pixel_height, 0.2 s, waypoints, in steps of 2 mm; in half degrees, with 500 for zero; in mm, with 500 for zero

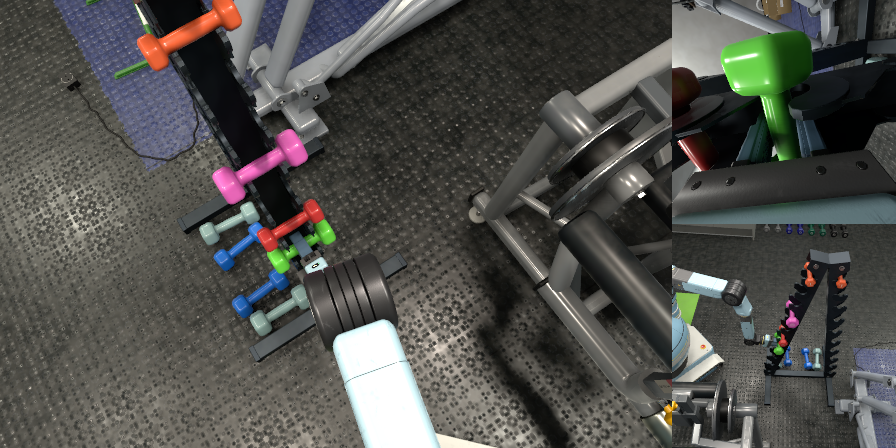R -181 1227 389, -52 22 82, 11 98 -19, 32. Camera 1739, -7 94 33, 100 7 0

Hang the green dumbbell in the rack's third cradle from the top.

R300243266500500500468
